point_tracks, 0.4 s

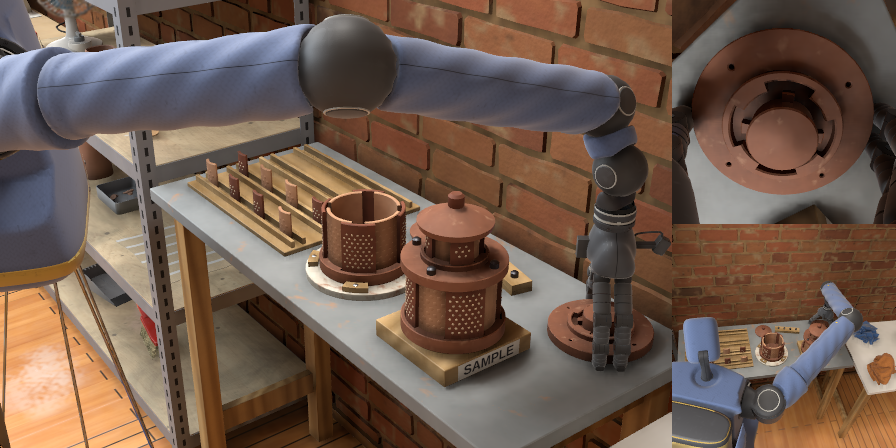R 413 157 1457, 3 89 45, -10 45 -88, 152, tips 0 -93 176, 15 87 177, -15 87 177. Base. Camera 826, -3 -89 -45
0: (608.6, 256.4, 1.402)
1: (592.9, 295.0, 1.533)
2: (609.2, 356.1, 1.381)
3: (0.000, -0.093, 0.176)
4: (0.015, 0.087, 0.177)
5: (-0.015, 0.087, 0.177)
base: (0.000, 0.000, 0.000)

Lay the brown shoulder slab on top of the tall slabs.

0: (608.2, 257.1, 1.403)
1: (593.0, 297.4, 1.527)
2: (607.8, 353.8, 1.388)
3: (0.000, -0.039, 0.185)
4: (0.015, 0.045, 0.183)
5: (-0.015, 0.045, 0.184)
